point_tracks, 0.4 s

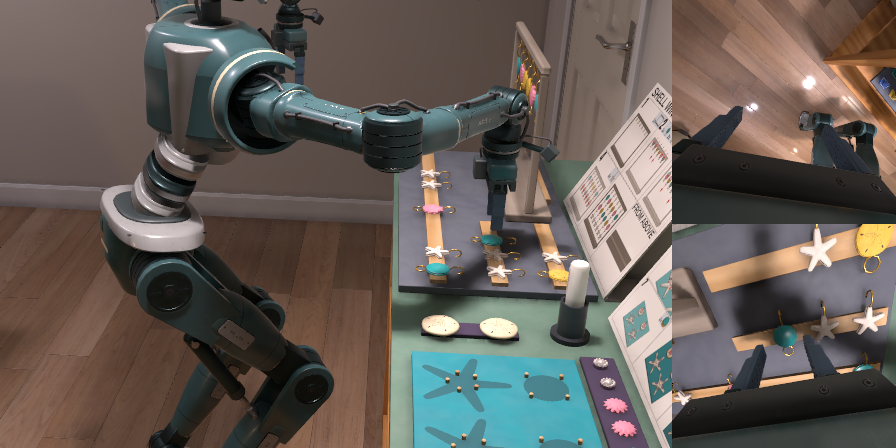R 286 -14 1613, -1 90 44, -5 44 -90, 53. L -116 -377 2257, -2 91 41, 42 38 -82, 110. Base. Camera 722, 2 -91 -41
0: (499.7, 153.1, 1.560)
1: (491.8, 206.6, 1.645)
2: (496.0, 224.1, 1.580)
10: (289.0, 26.0, 2.208)
11: (298.9, 80.1, 2.204)
12: (279.5, 67.4, 2.311)
base: (0.000, 0.000, 0.000)

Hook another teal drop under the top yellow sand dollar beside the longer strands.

0: (499.6, 156.0, 1.562)
1: (491.6, 209.4, 1.647)
2: (495.8, 226.8, 1.582)
